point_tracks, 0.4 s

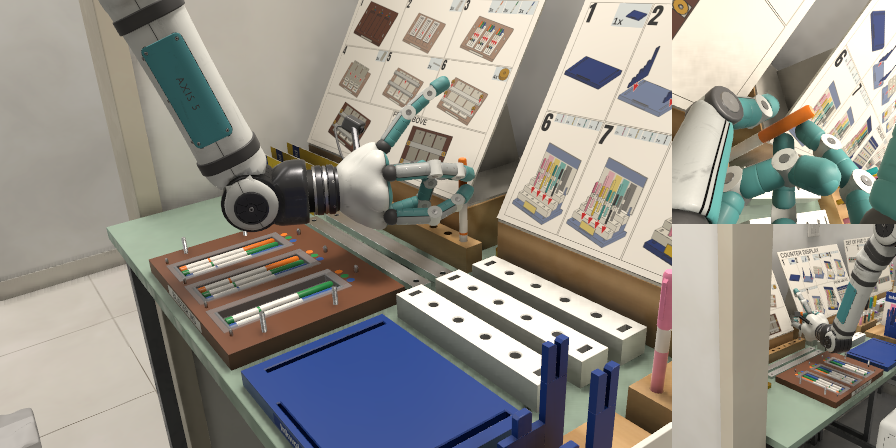R 149 -55 796, 99 -8 7, 9 38 -92, 21, tips 0 -20 147, 110 -36 130, 10 14 147, -10 14 147, 20 7 93. Base. Camera 392, -9 -92 -39
0: (359.7, 186.0, 0.788)
1: (452.7, 173.0, 0.815)
2: (461.6, 183.6, 0.778)
3: (0.000, -0.020, 0.147)
4: (0.110, -0.036, 0.130)
5: (0.010, 0.014, 0.147)
6: (-0.010, 0.014, 0.147)
7: (0.020, 0.007, 0.093)
base: (0.000, 0.000, 0.000)

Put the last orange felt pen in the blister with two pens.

0: (359.6, 186.1, 0.789)
1: (454.8, 175.6, 0.806)
2: (459.2, 180.8, 0.787)
3: (0.000, -0.009, 0.146)
4: (0.111, -0.036, 0.129)
5: (0.008, 0.010, 0.147)
6: (-0.007, 0.009, 0.146)
7: (0.020, 0.007, 0.094)
